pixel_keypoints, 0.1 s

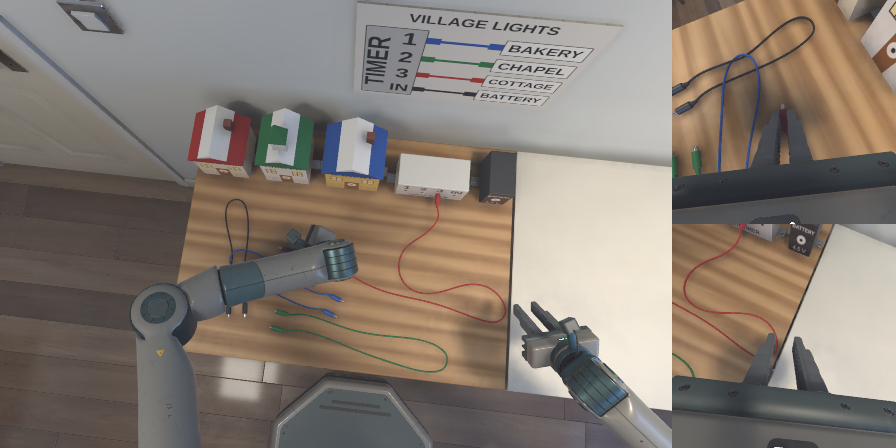R 420 190 1033, -7 -33 94, 99 -15 2, 28. L -116 67 1156, -47 -2 88, 37 -91 18, 11. Base. Camera 1166, -2 -20 -98

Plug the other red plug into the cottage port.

R715672500 L465540477448525480444536481 B500500500
